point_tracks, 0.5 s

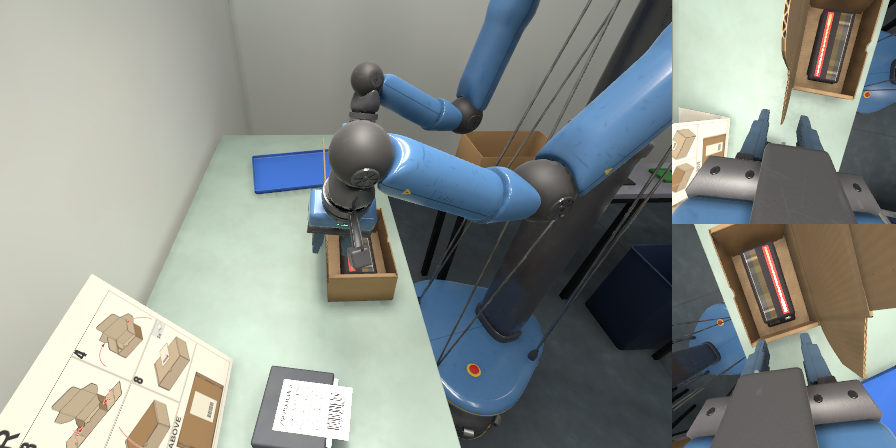R 50 -119 832, -9 94 34, -99 -11 3, 45. L -9 35 572, -17 52 84, 99 9 14, 39. Base. Camera 635, 2 -76 -65
0: (360.9, 125.6, 0.791)
1: (368.1, 176.8, 0.830)
2: (342.4, 174.1, 0.833)
10: (343.1, 203.9, 0.471)
11: (347.0, 244.7, 0.576)
12: (312.8, 242.0, 0.567)
base: (0.000, 0.000, 0.000)

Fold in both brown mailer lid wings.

0: (341.8, 103.3, 0.867)
1: (348.3, 150.2, 0.864)
2: (325.1, 147.4, 0.862)
10: (341.7, 203.2, 0.469)
11: (345.8, 244.2, 0.574)
12: (311.5, 241.5, 0.566)
